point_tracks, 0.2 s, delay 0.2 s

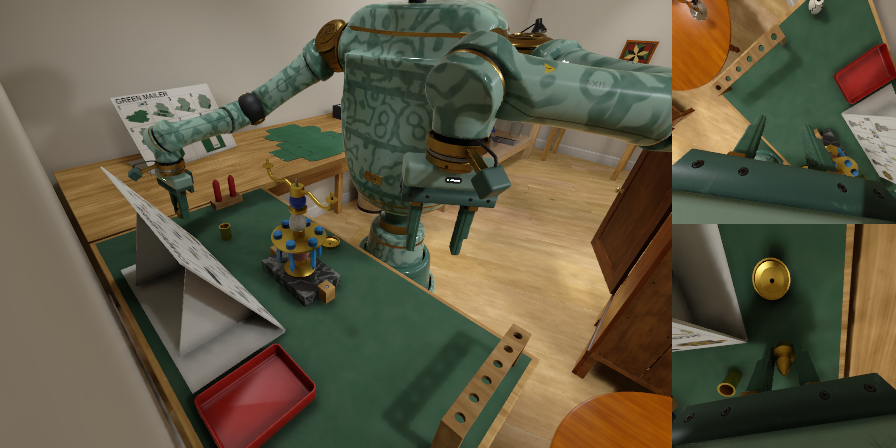R -436 -35 913, -5 85 53, -76 -37 53, 27. L 136 26 452, -3 84 54, -99 -9 8, 50. Base. Camera 546, 3 -84 -54
0: (171.3, 171.0, 0.849)
1: (185.0, 213.6, 0.900)
2: (176.6, 207.7, 0.926)
10: (451.3, 160.4, 0.387)
11: (406.8, 239.2, 0.455)
12: (457.9, 243.8, 0.449)
base: (0.000, 0.000, 0.000)

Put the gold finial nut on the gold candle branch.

0: (176.2, 152.4, 0.785)
1: (188.5, 197.8, 0.842)
2: (182.8, 196.1, 0.849)
10: (451.4, 160.6, 0.387)
11: (406.8, 239.3, 0.455)
12: (457.9, 243.9, 0.449)
